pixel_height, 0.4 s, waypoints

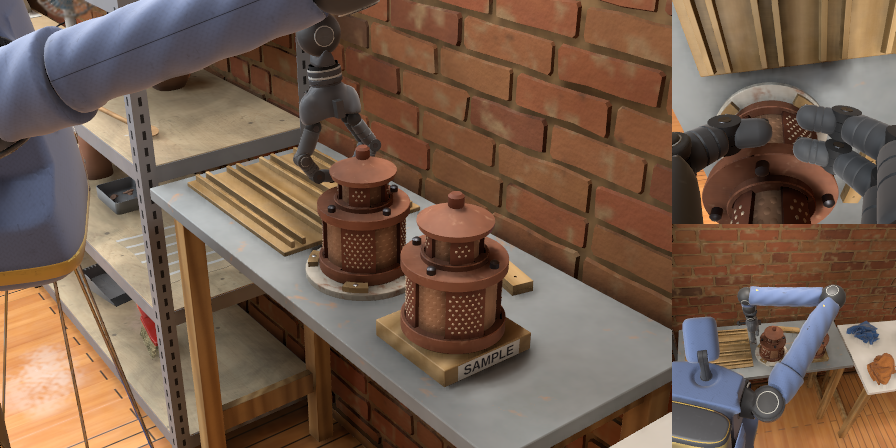R -12 691 1559, 12 99 -10, 91 -6 42, 18, tips 0 -21 159, 15 19 160, -15 19 160. Base. Camera 826, -1 45 89, 100 3 0

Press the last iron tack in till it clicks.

R343187116500500500501t500500501i500500500m500500500 B500500500
